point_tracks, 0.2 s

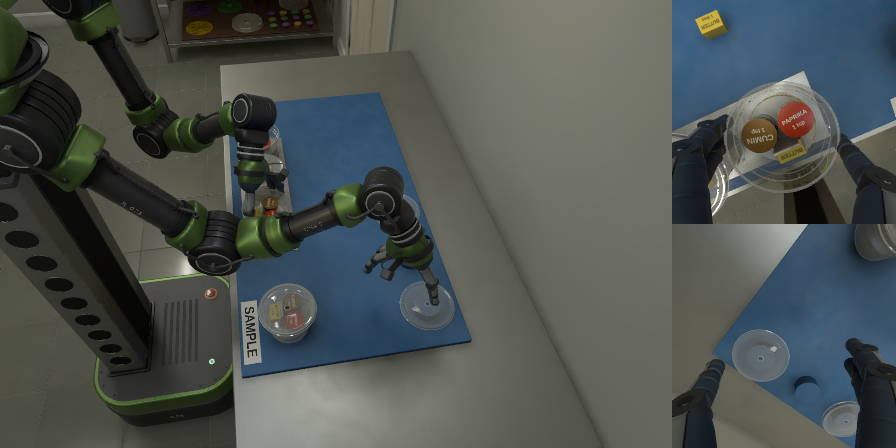R 135 118 983, -2 62 78, -83 -44 33, 126, tips 0 -75 145, 12 74 147, -12 74 146. L -169 -39 1155, 14 67 73, -34 73 -60, 108, tips 0 63 147, 12 -63 148, -12 -62 148. Base. Camera 985, 2 -62 -78
0: (409.2, 246.1, 0.889)
1: (433.2, 298.3, 0.958)
2: (370.3, 263.8, 1.007)
3: (0.000, -0.075, 0.145)
4: (0.012, 0.074, 0.147)
5: (-0.012, 0.074, 0.146)
10: (251.3, 169.3, 1.067)
11: (252.9, 226.3, 1.116)
12: (275.6, 188.3, 1.193)
13: (0.000, 0.063, 0.147)
14: (0.012, -0.063, 0.148)
15: (-0.012, -0.062, 0.148)
base: (0.000, 0.000, 0.000)

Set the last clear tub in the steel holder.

0: (409.1, 246.0, 0.889)
1: (433.2, 298.2, 0.958)
2: (370.3, 263.7, 1.007)
5: (-0.012, 0.074, 0.147)
10: (252.0, 173.2, 1.077)
11: (255.0, 227.2, 1.131)
12: (274.9, 193.8, 1.198)
13: (0.000, 0.055, 0.148)
14: (0.012, -0.056, 0.149)
15: (-0.012, -0.056, 0.149)
